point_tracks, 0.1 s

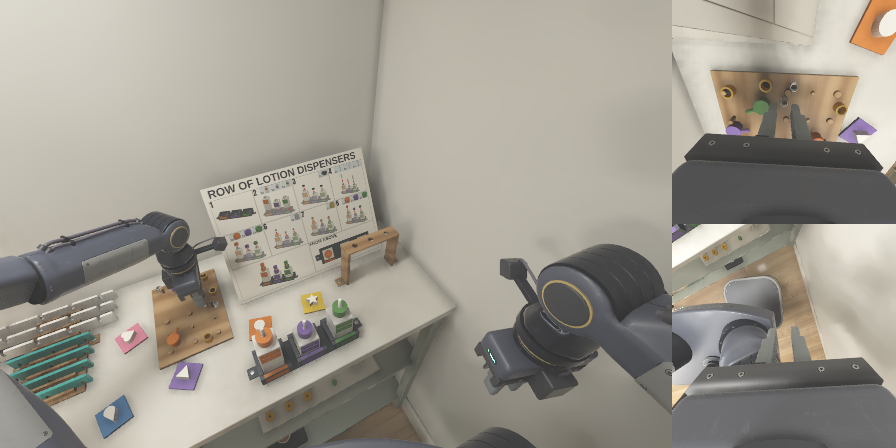R 231 219 431, 0 72 69, 99 -12 12, 20. L -329 176 752, 0 72 69, 41 63 -66, 19. Base. Camera 697, 0 -72 -69
0: (541.4, 341.4, 0.348)
1: (488.5, 383.8, 0.429)
2: (515.0, 378.6, 0.434)
10: (181.6, 264.7, 0.669)
11: (199.7, 302.3, 0.739)
12: (197.7, 289.7, 0.764)
base: (0.000, 0.000, 0.000)

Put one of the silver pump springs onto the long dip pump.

0: (541.4, 341.5, 0.348)
1: (488.5, 383.8, 0.429)
2: (515.0, 378.6, 0.434)
10: (182.1, 265.6, 0.671)
11: (200.1, 303.0, 0.741)
12: (198.1, 290.4, 0.766)
